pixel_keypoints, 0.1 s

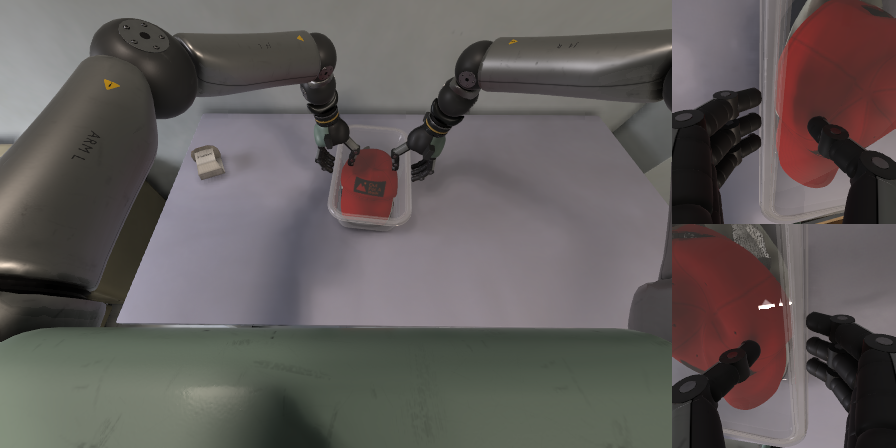R 202 -159 727, -22 46 86, 97 22 13, 39, tips 0 -30 145, 23 27 146, 0 27 146, -23 27 146. L 12 -182 740, 22 50 84, 97 -1 -25, 40, tips 0 30 145, 23 -27 146, 0 -27 146, -23 -27 146. Base. Head 0 60. Camera 1414, 0 -50 -87

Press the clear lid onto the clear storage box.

R591364485560408487575414486t500499500i500496500m500496500r500496500 L496351485513401489497403485t500500501i500503500m500504500r500504500 B500500500
